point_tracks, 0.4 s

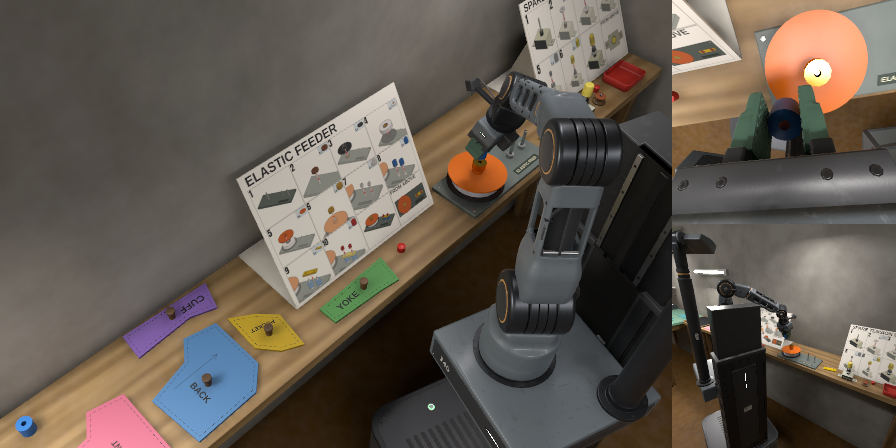R 309 -166 1400, -24 43 87, 74 -50 45, 27. Base. Camera 1906, 0 -66 -75
0: (504.7, 113.6, 1.295)
1: (471.8, 150.7, 1.389)
2: (485.7, 140.9, 1.410)
base: (0.000, 0.000, 0.000)

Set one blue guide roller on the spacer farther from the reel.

0: (504.2, 113.6, 1.295)
1: (475.4, 147.9, 1.395)
2: (481.3, 143.7, 1.404)
base: (-0.027, 0.000, -0.024)
